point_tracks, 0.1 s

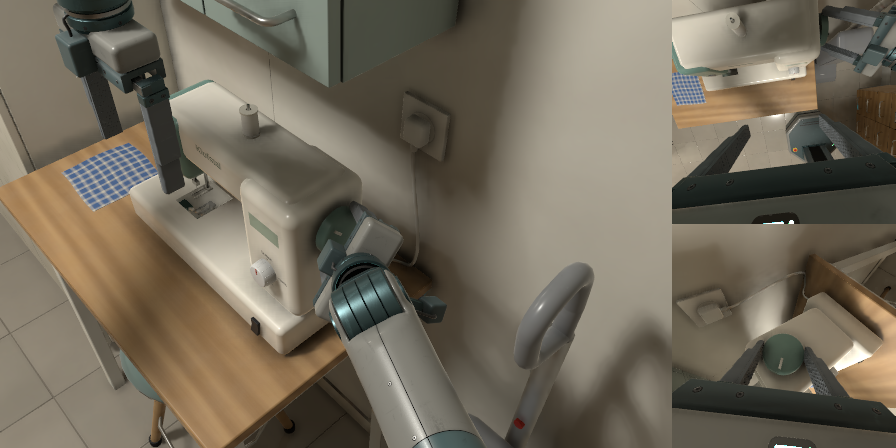R 11 16 865, -10 -28 96, -49 85 20, 74. L -229 -84 723, 0 71 70, 68 51 -52, 128. Camera 847, 0 -71 -70
0: (353.7, 263.9, 0.750)
1: (359.5, 205.8, 0.856)
2: (326.5, 262.9, 0.874)
10: (112.4, 58.4, 0.639)
11: (173.3, 181.3, 0.684)
12: (107.3, 123.8, 0.762)

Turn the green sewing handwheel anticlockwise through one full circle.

0: (345.1, 281.9, 0.763)
1: (352.3, 208.8, 0.850)
2: (334.3, 259.0, 0.888)
10: (112.7, 58.7, 0.639)
11: (173.7, 181.4, 0.685)
12: (107.7, 123.9, 0.762)
